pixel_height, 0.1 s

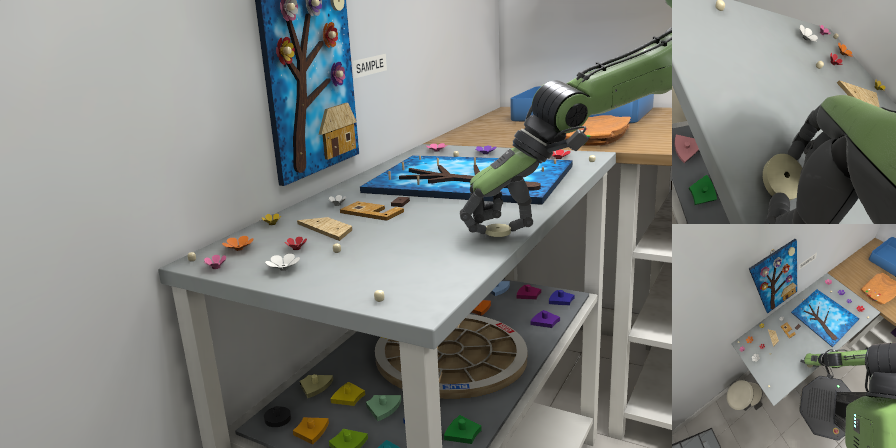R 228 374 984, 0 100 0, -100 0 0, 21, tips 16 21 107, 17 72 107, 6 43 68, -10 40 60. Base. Camera 379, -3 32 95, 100 10 0

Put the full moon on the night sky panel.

R496211044500500500485t500504499i500496499m500500498r500501498 B500500500
